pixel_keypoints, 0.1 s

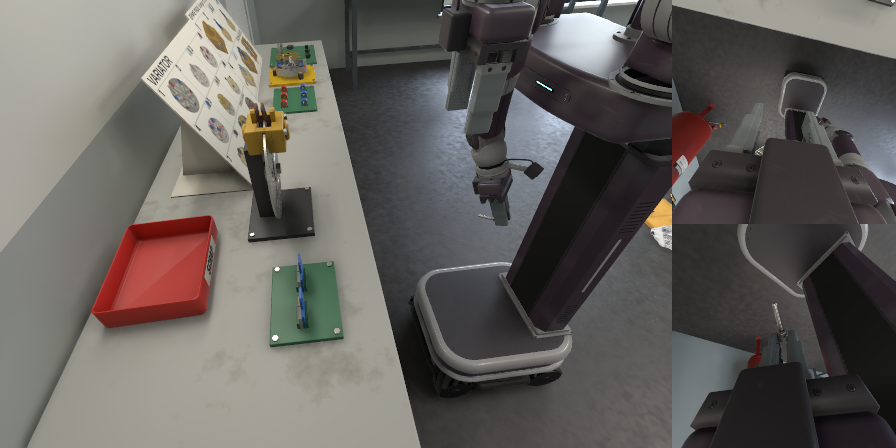R 402 -14 846, 38 81 45, 54 -59 60, 12. L 167 -143 445, 5 73 68, -11 -67 73, 56. Base. Camera 1303, -4 -73 -68

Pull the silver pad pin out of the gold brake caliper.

R656420491664490496667482487 L656151481620301485644339483 B500500500
